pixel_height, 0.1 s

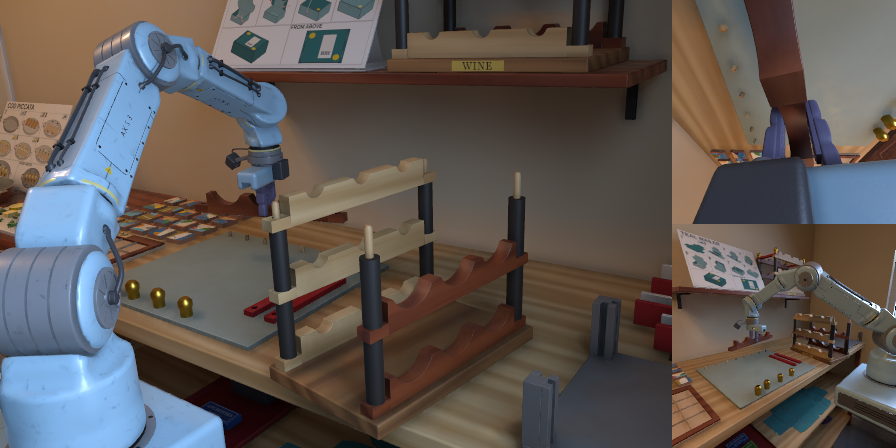R -153 357 1267, 0 100 0, -41 0 -91, 21. Camera 492, -2 30 95, 100 6 0

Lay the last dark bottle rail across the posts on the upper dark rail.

R277193169499488500479
